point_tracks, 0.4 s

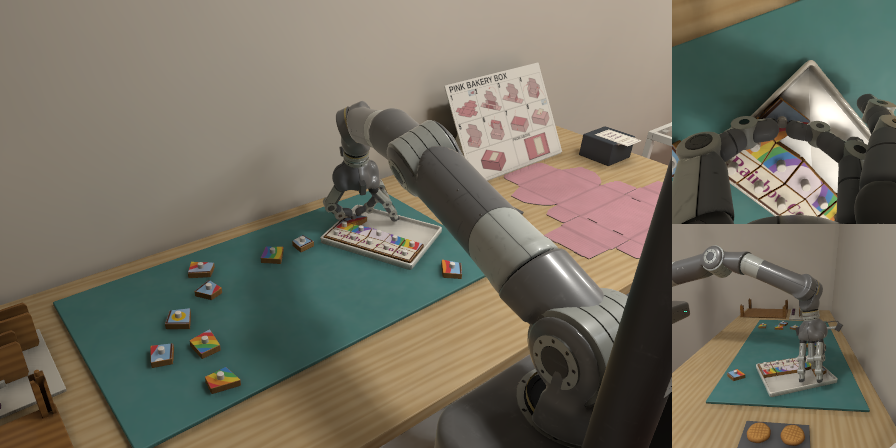R 47 -25 1549, 0 71 70, 97 -18 19, 7, tips 0 -18 158, 30 94 176, 0 12 160, -30 98 175. Base. Camera 806, 0 -86 -51
0: (354.6, 177.2, 1.465)
1: (348.4, 214.1, 1.546)
2: (358.5, 212.3, 1.551)
3: (0.000, -0.018, 0.158)
4: (0.030, 0.094, 0.176)
5: (0.000, 0.012, 0.160)
6: (-0.030, 0.098, 0.175)
base: (0.000, 0.000, 0.000)

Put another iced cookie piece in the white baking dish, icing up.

0: (352.7, 167.2, 1.427)
1: (342.0, 206.8, 1.504)
2: (357.2, 203.4, 1.515)
3: (0.000, -0.024, 0.158)
4: (0.030, 0.118, 0.163)
5: (0.000, 0.021, 0.160)
6: (-0.030, 0.120, 0.161)
